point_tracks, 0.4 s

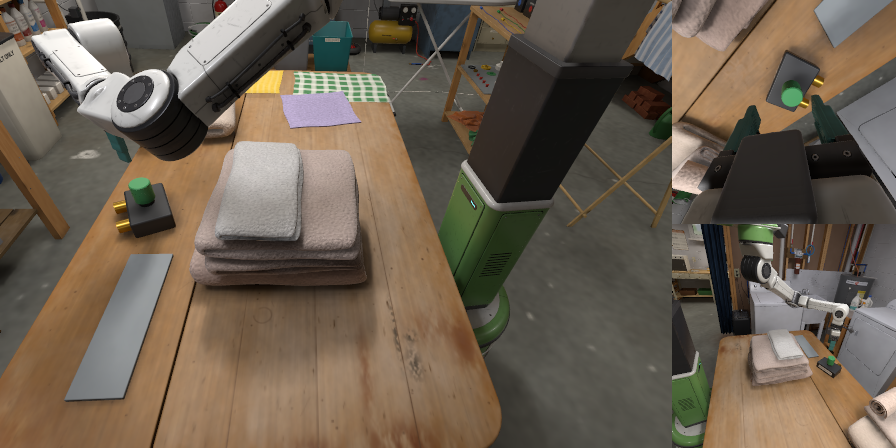R -450 -177 828, -5 72 70, -45 61 -66, 75. Base. Camera 693, 5 -72 -69
0: (119.6, 95.7, 0.744)
1: (154.8, 136.8, 0.859)
2: (121.4, 156.0, 0.796)
base: (0.000, 0.000, 0.000)

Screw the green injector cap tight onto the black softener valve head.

done
